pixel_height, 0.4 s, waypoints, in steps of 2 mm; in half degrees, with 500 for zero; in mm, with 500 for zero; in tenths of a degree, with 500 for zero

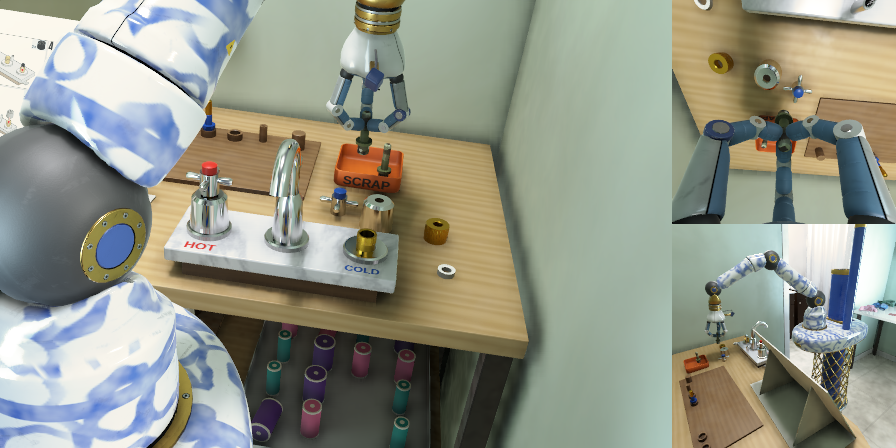R 79 380 893, 3 100 9, -85 -3 52, 6, tips 0 -11 131, 10 5 132, -10 6 132. Base. Camera 1372, 5 52 85, 100 -10 0

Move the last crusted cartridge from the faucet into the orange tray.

R360117486507510499494t500508494i488494491m512493491 B500500500
